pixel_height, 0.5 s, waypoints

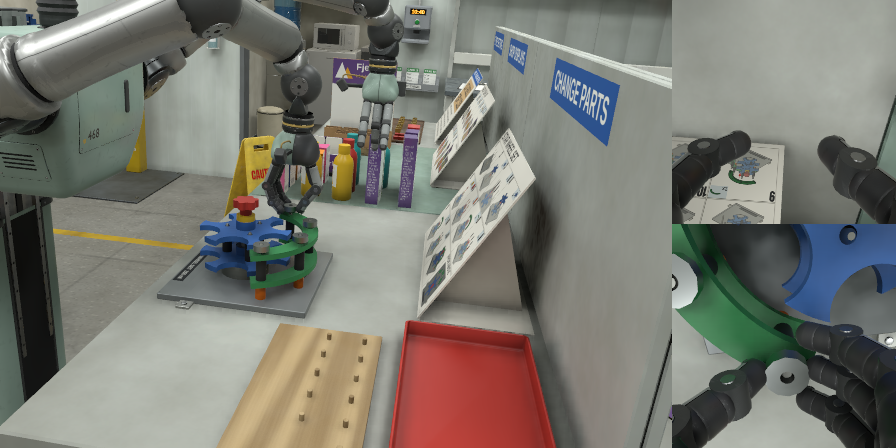R -65 377 1155, -4 100 1, -98 -5 20, 22, tips 0 -19 145, 23 16 146, 0 21 146, -23 14 146. L 106 281 1348, 0 100 -1, 16 1 99, 41, tips 0 30 145, 23 -102 129, 0 -28 146, -23 -100 131. Base. Camera 495, 2 34 94, 100 -6 0

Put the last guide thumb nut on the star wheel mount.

R290204118500626500486t500502500i500502500m500496499r500502500 L376139215501500501501t500499500i500501500m500500500r500497497 B500500500
